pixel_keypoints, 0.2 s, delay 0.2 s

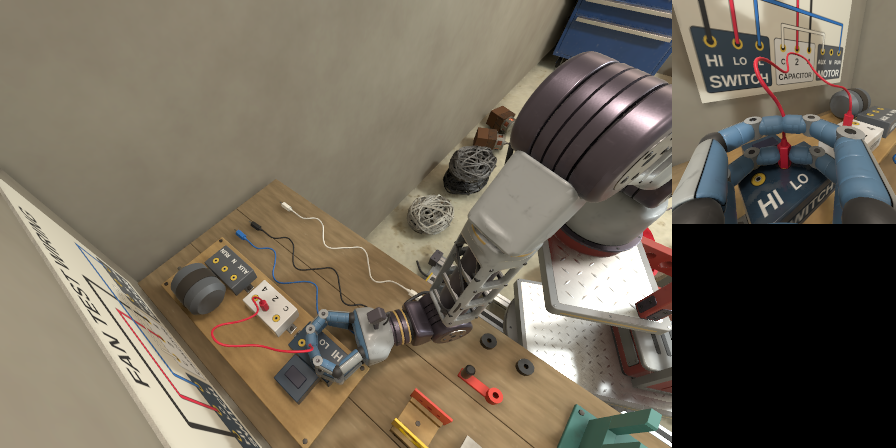R -51 218 556, -97 21 -10, -23 -77 59, 0, tips 18 -6 129, 18 4 130, -18 12 129, -18 -12 129. Base. Camera 655, -5 -59 -80

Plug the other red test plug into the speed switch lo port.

R536664511472700510469679515t500502500i500495498m500496499r500503499 B500500500
